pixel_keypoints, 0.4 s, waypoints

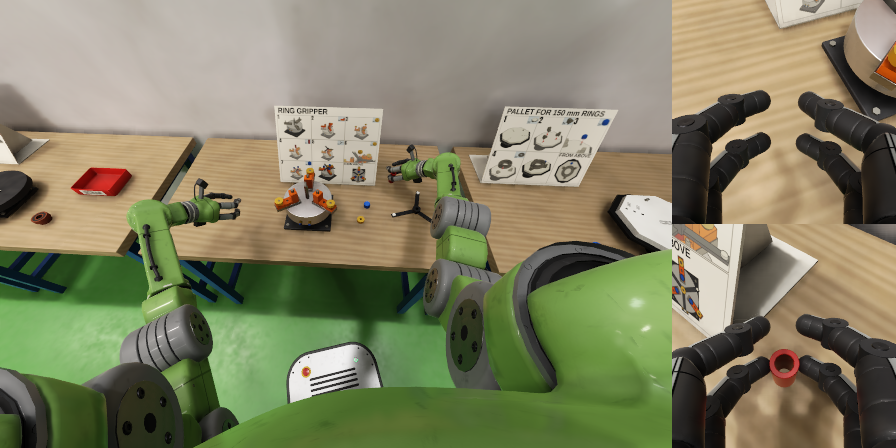R 240 -226 942, -46 -18 87, 81 -49 33, 18, tips 18 -17 147, 18 17 147, -18 18 148, -18 -19 148. L -349 -67 754, 33 -22 92, 90 35 -24, 19, tips 18 18 147, 18 -18 147, -18 -18 147, -18 18 146. Base. Camera 730, 0 -56 -83

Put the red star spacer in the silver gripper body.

R578411480554415484559412480t500500499i500499500m500495498r500505499 L365477500402473498391465501i500500500m500500500r500500500 B500500500
